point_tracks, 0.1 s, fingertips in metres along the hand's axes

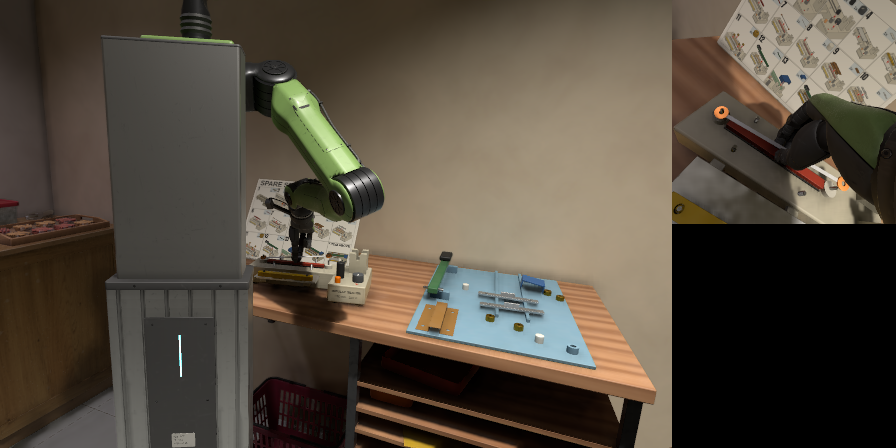R -116 96 1205, -10 98 15, 9 -14 99, 0, tips 15 41 124, 23 57 125, 7 54 124, -10 40 63. Base. Camera 1235, 4 -98 -20
0: (298.7, 215.5, 1.187)
1: (294.4, 256.9, 1.195)
2: (295.6, 255.4, 1.215)
3 thumb: (0.015, 0.041, 0.124)
4 index: (0.023, 0.057, 0.125)
5 middle: (0.007, 0.054, 0.124)
6 ring: (-0.010, 0.040, 0.063)
base: (0.000, 0.000, 0.000)

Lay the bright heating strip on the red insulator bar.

0: (298.9, 216.0, 1.188)
1: (294.4, 257.5, 1.195)
2: (295.7, 256.0, 1.215)
4 index: (0.023, 0.056, 0.125)
5 middle: (0.007, 0.054, 0.125)
6 ring: (-0.010, 0.040, 0.064)
